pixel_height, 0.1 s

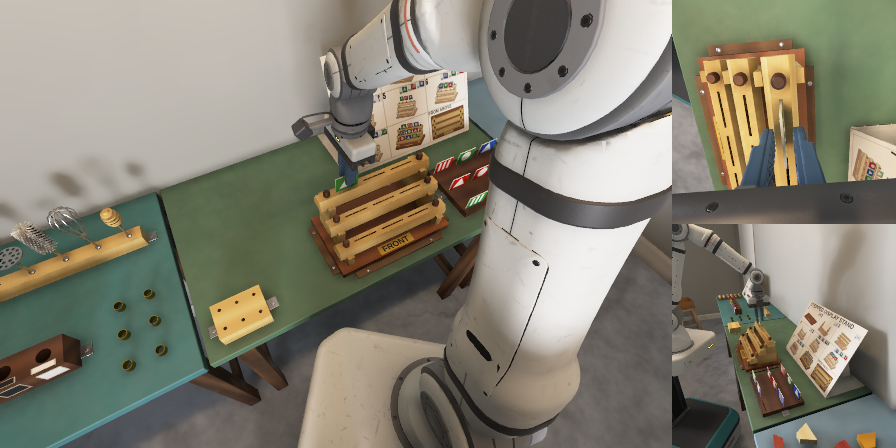R 23 498 450, 0 100 0, -47 0 88, 16. Camera 673, 0 83 55, 100 0 0

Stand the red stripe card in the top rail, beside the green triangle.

R357162197500500500500
